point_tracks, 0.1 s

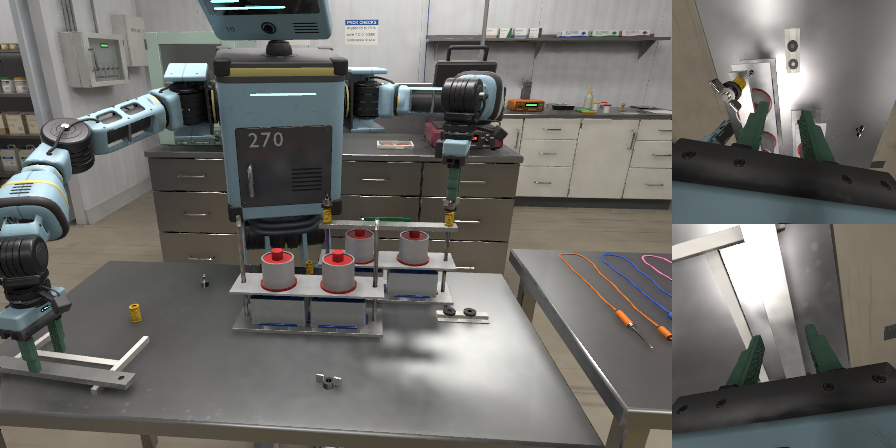R -554 252 844, 1 94 35, -18 35 -92, 50. L 262 -71 984, 0 94 35, -36 33 -87, 38. Base. Camera 587, 0 -94 -35
0: (30.7, 299.8, 0.802)
1: (60.0, 343.6, 0.876)
2: (31.4, 366.4, 0.812)
10: (457.2, 137.2, 0.942)
11: (450.5, 194.7, 0.959)
12: (453.7, 187.7, 1.010)
base: (0.000, 0.000, 0.000)

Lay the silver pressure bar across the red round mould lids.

0: (32.8, 307.8, 0.806)
1: (61.5, 350.7, 0.881)
2: (32.9, 373.8, 0.817)
10: (457.2, 137.4, 0.942)
11: (450.4, 194.8, 0.959)
12: (453.7, 187.9, 1.009)
